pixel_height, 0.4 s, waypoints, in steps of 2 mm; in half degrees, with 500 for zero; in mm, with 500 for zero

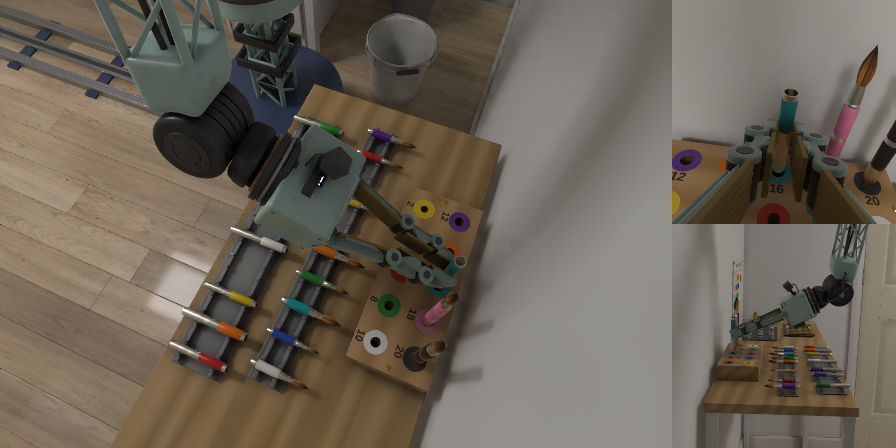R 132 512 156, 83 43 -35, -39 0 -92, 13. Camera 1427, -1 92 39, 100 1 0

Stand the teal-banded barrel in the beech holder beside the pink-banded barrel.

R433272443500500500487
